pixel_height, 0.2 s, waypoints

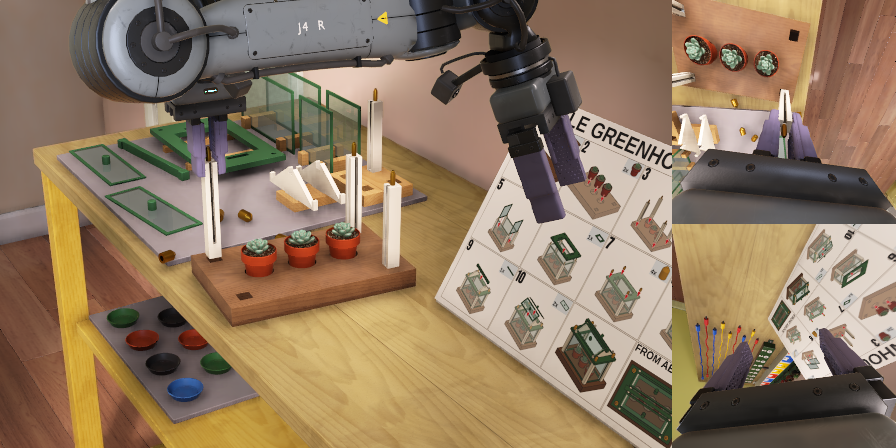R 228 427 1012, 35 92 -15, 39 0 92, 94. L -168 521 1322, 0 100 0, -91 0 -42, 17. Base. Camera 688, 0 42 91, 100 0 0

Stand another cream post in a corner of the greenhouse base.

R559189261 L209163168500500500483
